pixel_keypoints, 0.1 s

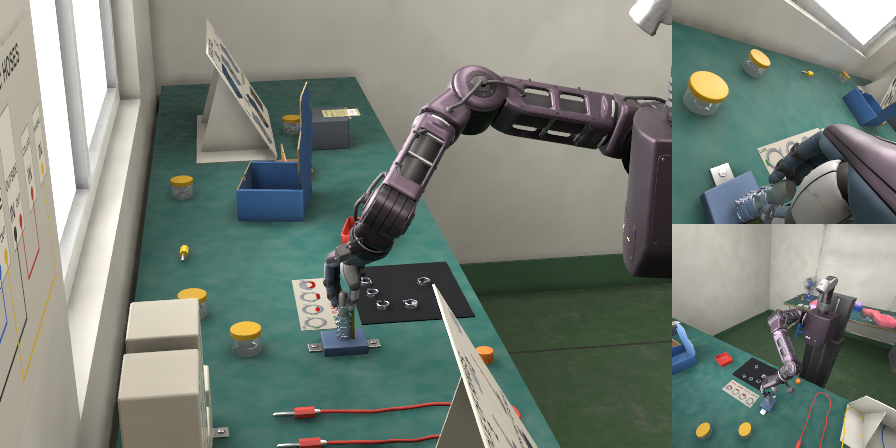R 13 121 1706, 2 93 37, -58 -29 76, 15, tips 13 24 104, 20 52 105, 5 51 105, -9 34 50, -18 34 45. Base. Camera 819, -2 -93 -37

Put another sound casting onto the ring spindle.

R506515502511624505504618498t500506499i499496499m500498499r500500500l500500500 B500500500
